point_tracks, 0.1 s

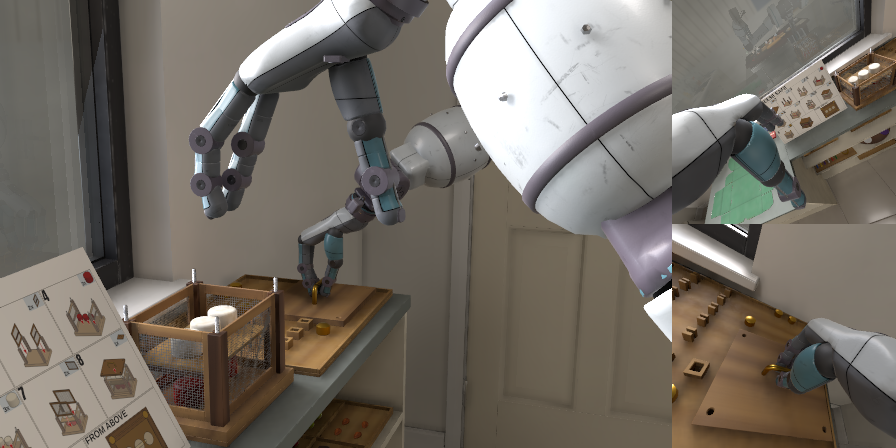R -29 125 1666, -3 99 17, -86 -11 50, 0, tips 22 49 154, 34 70 155, 9 66 155. L -26 -21 677, 0 98 22, 94 7 -32, 119, tips 21 14 152, 30 -130 154, 6 -130 154. Base. Camera 543, 0 -97 -23
0: (322.1, 226.4, 1.646)
1: (324.8, 286.3, 1.661)
2: (316.3, 284.8, 1.671)
3: (0.022, 0.049, 0.154)
4: (0.034, 0.070, 0.155)
5: (0.009, 0.066, 0.155)
10: (301.9, 45.9, 0.651)
11: (385.2, 202.7, 0.655)
12: (225.6, 191.6, 0.700)
13: (0.021, 0.014, 0.152)
14: (0.030, -0.130, 0.154)
15: (0.006, -0.130, 0.154)
base: (0.000, 0.000, 0.000)

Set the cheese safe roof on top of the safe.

0: (322.1, 224.2, 1.645)
1: (324.8, 284.1, 1.660)
2: (316.3, 282.6, 1.670)
3: (0.022, 0.052, 0.154)
4: (0.034, 0.067, 0.155)
5: (0.009, 0.065, 0.155)
10: (301.9, 46.0, 0.651)
11: (385.2, 202.7, 0.655)
12: (225.6, 191.6, 0.700)
